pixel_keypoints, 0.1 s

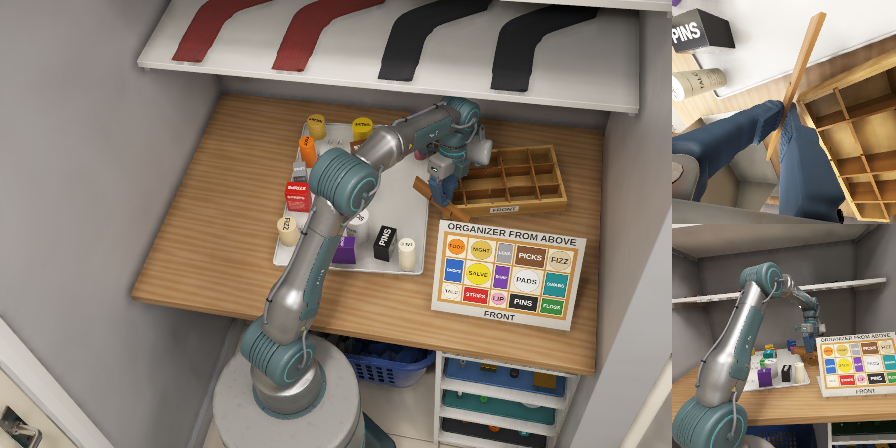R 263 -54 1835, -3 77 64, 72 -43 55, 3. Base. Camera 1526, -9 -60 -79

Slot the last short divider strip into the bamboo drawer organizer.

R631396507618458507623456503 B500500500
